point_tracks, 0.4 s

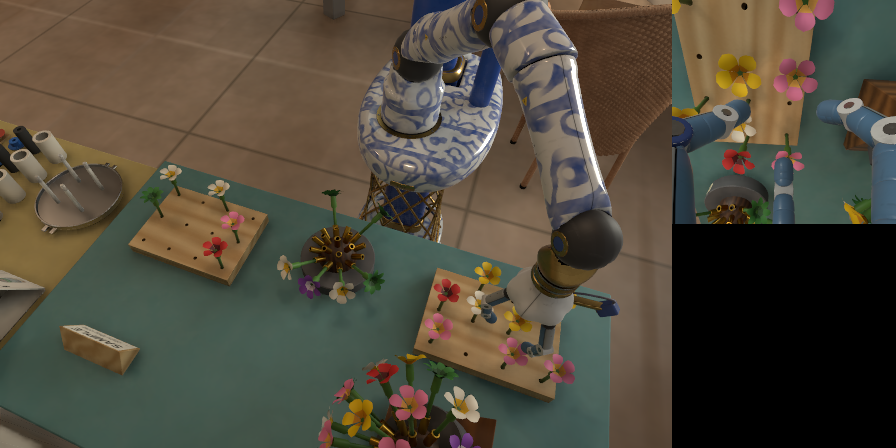R 303 167 712, 1 59 81, -74 55 -39, 61, tips 0 -39 147, 33 19 146, -33 19 146. Base. Camera 867, -1 -59 -81
0: (542.9, 289.1, 0.615)
1: (529.0, 307.3, 0.728)
2: (501.3, 338.5, 0.696)
3: (0.000, -0.039, 0.147)
4: (0.033, 0.019, 0.146)
5: (-0.033, 0.019, 0.146)
base: (0.000, 0.000, 0.000)

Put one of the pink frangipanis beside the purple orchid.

0: (549.9, 313.9, 0.639)
1: (536.5, 328.2, 0.751)
2: (509.3, 359.1, 0.720)
3: (0.000, -0.040, 0.147)
4: (0.034, 0.020, 0.146)
5: (-0.034, 0.019, 0.146)
